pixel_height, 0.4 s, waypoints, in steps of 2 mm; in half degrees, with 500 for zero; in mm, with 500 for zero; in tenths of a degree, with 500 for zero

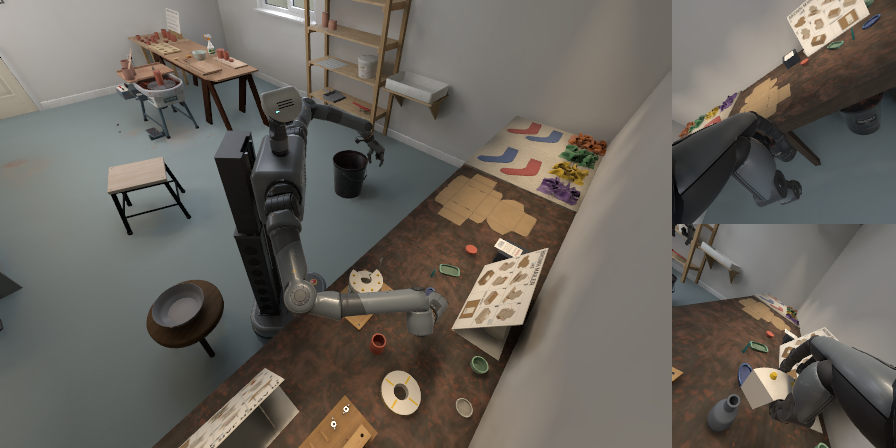R 375 928 486, 19 95 24, 71 -31 63, 21, tips 15 19 123, 26 69 125, 6 45 63, -14 43 56. L 276 952 1437, 3 100 -4, -91 5 42, 31, tips 16 -14 123, 26 -78 125, 6 -44 75, -13 -40 66. Base. Camera 1859, 3 72 69, 100 -4 0

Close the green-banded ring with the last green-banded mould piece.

R401282478500456501485t505524494i498477492m500500500r500500500 L375162454500500500499t500500500i500500500m500500500r500500500 B500500500
